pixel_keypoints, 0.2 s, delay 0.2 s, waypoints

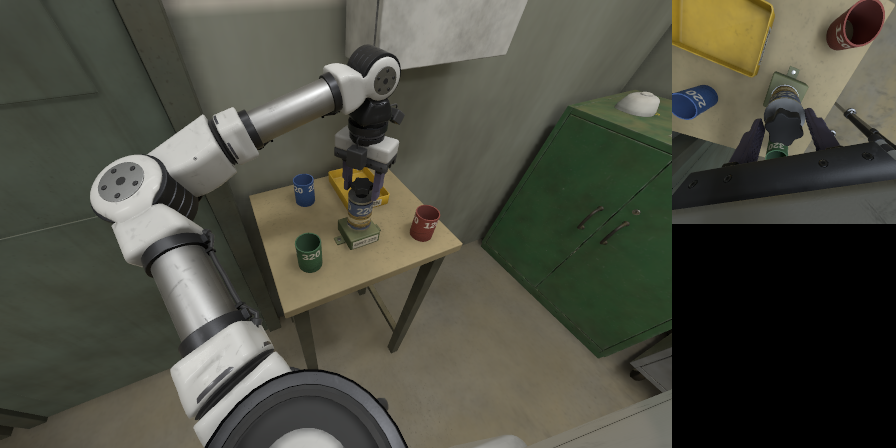R 55 -76 556, 0 68 73, 84 39 -36, 57. Camera 499, 0 -69 -72

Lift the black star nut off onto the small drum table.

R529368499517441486532449512
